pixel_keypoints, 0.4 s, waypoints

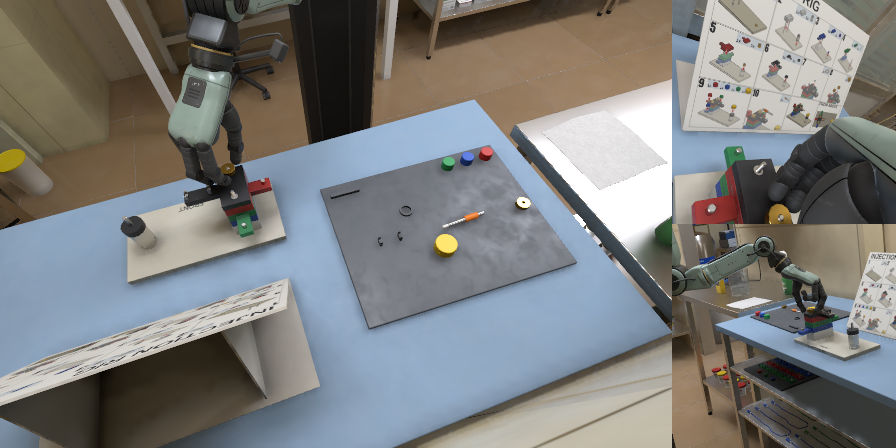R -195 -103 625, 4 53 85, -44 77 -46, 29, tips 19 32 148, 31 79 150, 8 80 150, -14 48 79. Base. Camera 600, -4 -53 -85

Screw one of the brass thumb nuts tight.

R367333500393399500389427499t500500500i500500500m500501500r500500500
